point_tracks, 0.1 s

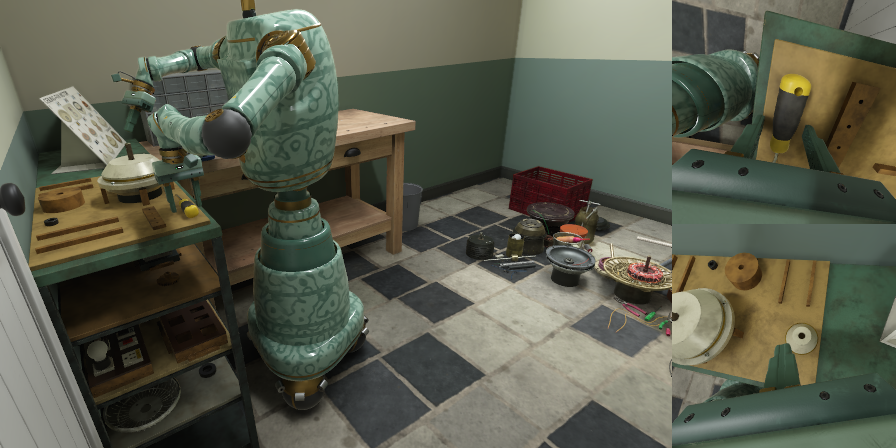R -680 -315 1352, -30 95 -7, -81 -22 55, 0. L -393 -51 1079, 5 91 42, -85 26 -46, 54. Base. Camera 1237, -5 -91 -42
0: (140.1, 93.2, 1.361)
1: (129.5, 127.4, 1.347)
2: (126.3, 126.8, 1.358)
10: (175.2, 158.9, 1.029)
11: (170.4, 206.8, 1.062)
12: (199.0, 200.1, 1.096)
base: (0.000, 0.000, 0.000)

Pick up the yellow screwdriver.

10: (175.5, 160.0, 1.030)
11: (170.5, 207.8, 1.064)
12: (199.2, 201.1, 1.097)
